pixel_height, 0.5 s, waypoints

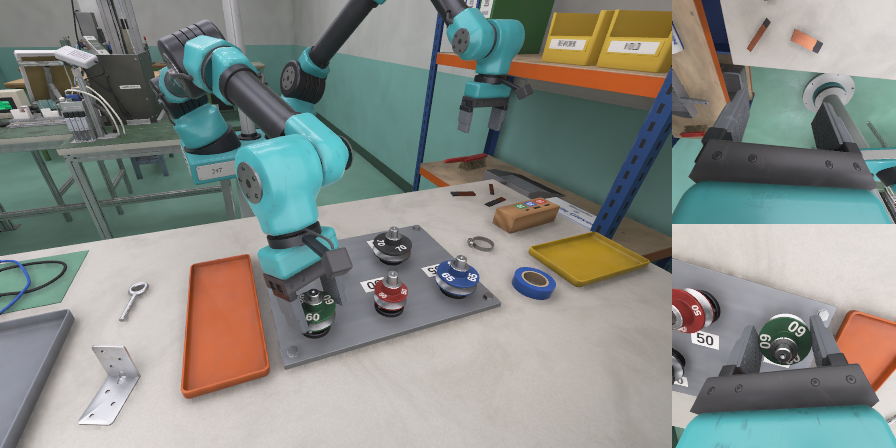R -26 328 316, 24 94 -24, -72 1 -69, 59. L 369 210 828, 1 100 -1, -97 0 -24, 78. Camera 380, 0 52 85, 100 0 0

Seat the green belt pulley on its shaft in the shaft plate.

R316310044500500500491 L478125170
